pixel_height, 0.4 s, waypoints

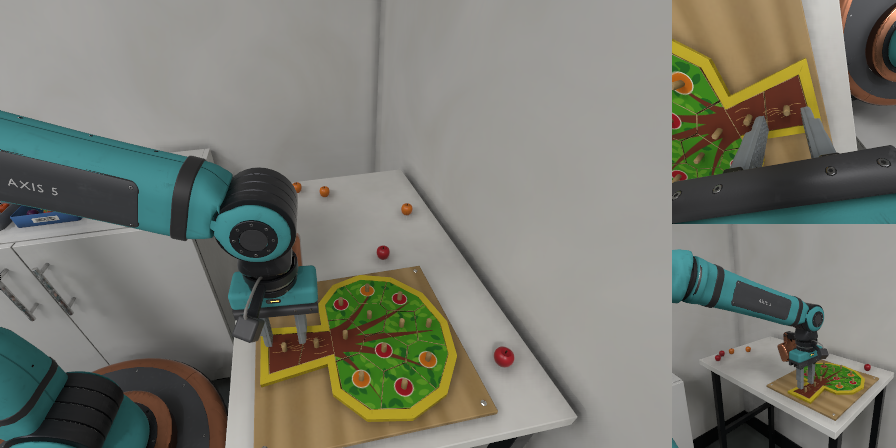R -94 434 298, 0 100 -1, -100 0 -8, 40. Base. Camera 483, -2 60 80, 100 4 0

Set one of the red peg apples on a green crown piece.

R349270054500495501500 B500500500
